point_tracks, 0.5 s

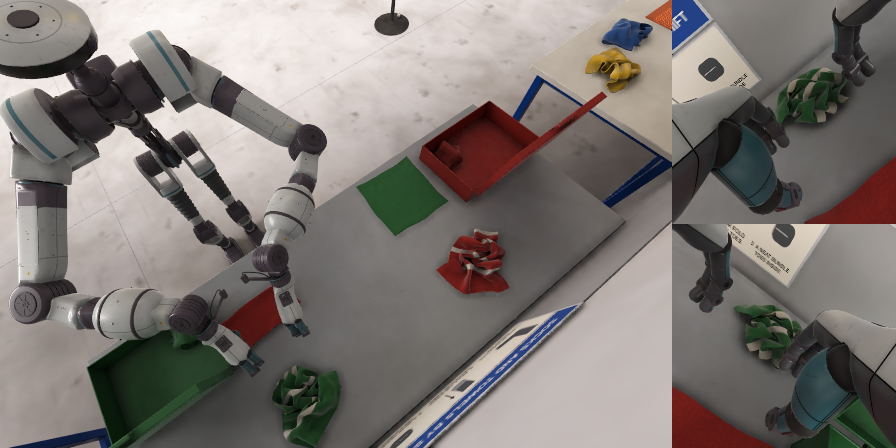R -272 417 1024, 21 53 82, 68 52 -52, 56, tips 21 20 154, 30 96 154, 6 96 154. L -130 319 1058, 17 57 80, -40 -70 59, 52, tips 22 -22 153, 30 -94 155, 6 -95 154. Base. Camera 1988, -7 -42 -90
0: (232.3, 344.9, 0.926)
1: (243.8, 344.8, 1.043)
2: (256.7, 362.1, 1.004)
3: (0.021, 0.020, 0.154)
4: (0.030, 0.096, 0.154)
5: (0.006, 0.096, 0.154)
10: (285.0, 306.3, 0.962)
11: (292.3, 310.1, 1.079)
12: (299.5, 329.2, 1.037)
13: (0.022, -0.022, 0.153)
14: (0.030, -0.094, 0.155)
15: (0.006, -0.095, 0.154)
base: (0.000, 0.000, 0.000)

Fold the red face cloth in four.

0: (226.2, 343.3, 0.899)
1: (236.6, 342.5, 1.017)
2: (252.4, 357.7, 0.984)
4: (0.030, 0.096, 0.155)
5: (0.006, 0.096, 0.155)
10: (289.6, 299.2, 0.949)
11: (297.4, 302.8, 1.065)
12: (298.6, 320.8, 1.032)
13: (0.022, -0.030, 0.153)
14: (0.030, -0.086, 0.155)
15: (0.006, -0.090, 0.154)
